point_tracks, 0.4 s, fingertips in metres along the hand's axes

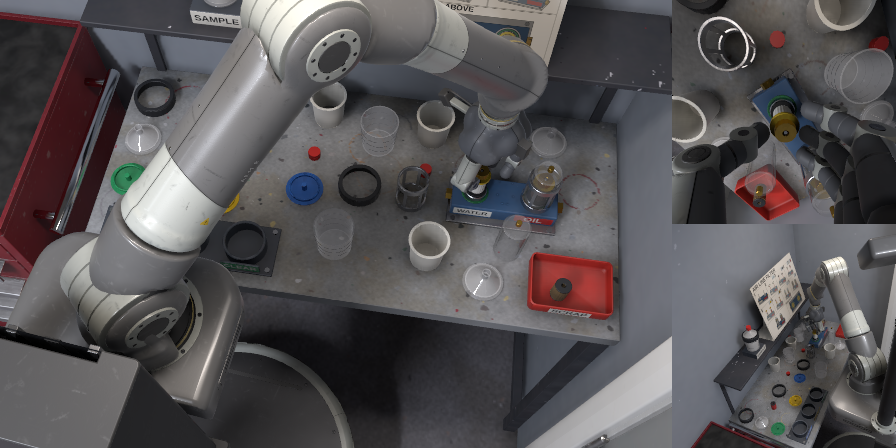R 252 -93 1242, 6 40 91, 69 -68 26, 33, tips 0 -29 175, 30 27 178, 0 28 179, -30 27 178. Base. Camera 1199, -1 -44 -90
0: (491.7, 132.4, 1.132)
1: (472.0, 178.7, 1.235)
2: (491.6, 158.3, 1.248)
3 thumb: (0.000, -0.029, 0.175)
4 index: (0.030, 0.027, 0.178)
5 middle: (0.000, 0.028, 0.179)
6 ring: (-0.030, 0.027, 0.178)
base: (0.000, 0.000, 0.000)

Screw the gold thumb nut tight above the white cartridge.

0: (497.1, 133.3, 1.131)
1: (485.9, 182.4, 1.232)
2: (479.4, 154.9, 1.252)
5 middle: (0.000, 0.027, 0.179)
6 ring: (-0.030, 0.026, 0.178)
